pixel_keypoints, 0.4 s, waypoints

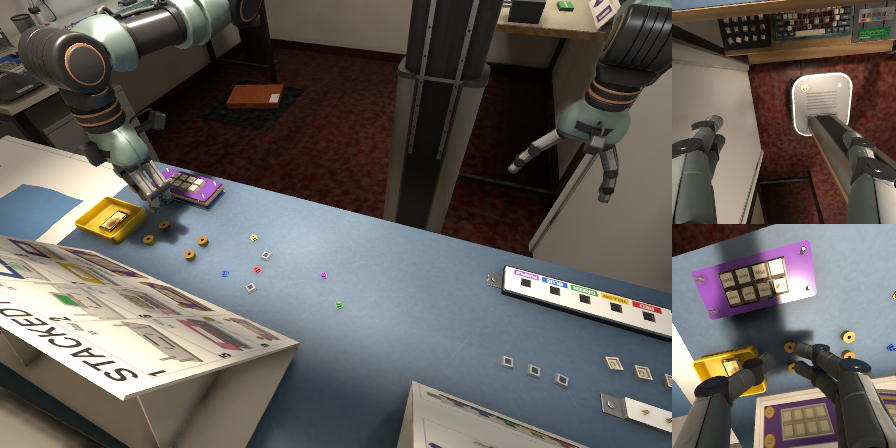R -326 -47 591, 3 66 75, 84 39 -38, 20, tips 0 -18 145, 12 19 146, -12 18 146. L 402 -83 605, 3 66 75, -87 -35 34, 126, tips 0 75 145, 12 -74 147, -12 -74 147. Base. Camera 471, -3 -67 -75

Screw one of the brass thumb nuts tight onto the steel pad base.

R284399526311476518325484526t500499501i500499501m500499501 L757341501 B500501500
